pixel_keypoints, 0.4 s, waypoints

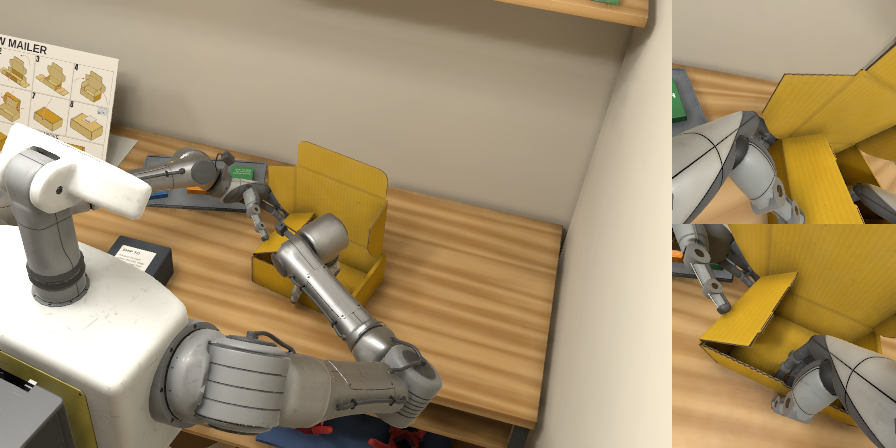R -76 146 1757, -44 77 46, 44 -26 86, 24, tips 16 33 134, 27 76 137, 7 71 136, -12 69 132. L -121 5 1832, 60 80 -9, -47 26 -84, 104, tips 9 7 133, 25 -113 135, 7 -113 135, -11 -113 131. Base. Camera 2111, 6 -74 -67

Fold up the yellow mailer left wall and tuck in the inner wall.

R488548508456620501470606511t500500500i500511501m501526505r501509503 L411450491438526502459494499t500498501i500500500m500500500 B500500500
